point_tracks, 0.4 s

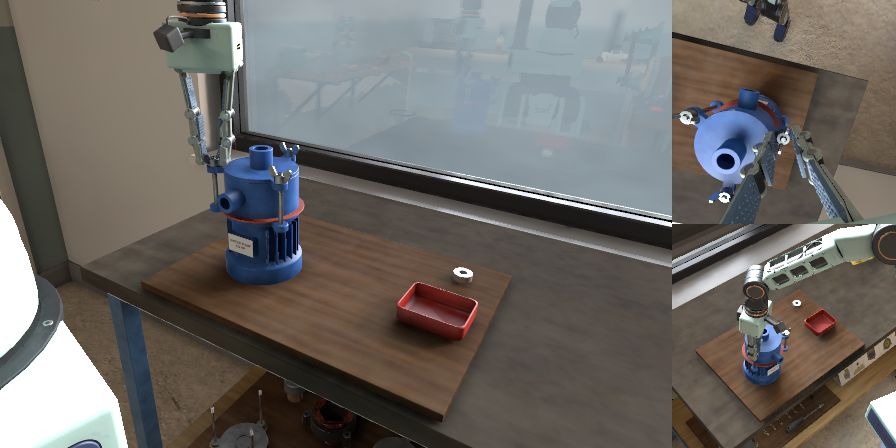R -190 -113 723, -4 90 43, -100 -5 2, 23. Base. Camera 423, 4 -90 -42
0: (205.4, 67.9, 0.671)
1: (225.4, 150.1, 0.722)
2: (197.6, 148.7, 0.723)
base: (0.000, 0.000, 0.000)

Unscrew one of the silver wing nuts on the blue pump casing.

0: (204.6, 67.5, 0.671)
1: (224.8, 146.0, 0.740)
2: (197.0, 152.5, 0.705)
